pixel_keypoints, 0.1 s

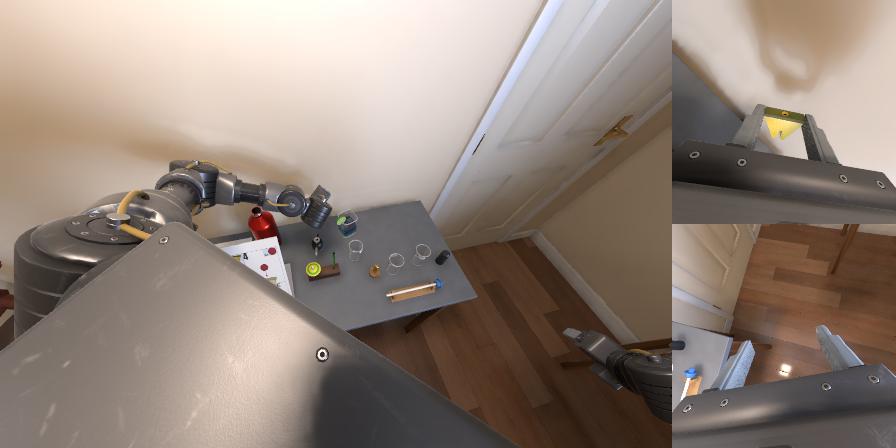R 590 291 517, 42 21 88, 63 63 -45, 81. L -81 -103 841, -12 -34 93, 61 -77 -20, 49. Base. Head 32 54. Camera 817, 0 -58 -81

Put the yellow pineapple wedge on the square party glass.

R791714499729658500779716500 L496475525495452521484468514 B500500500 E500500
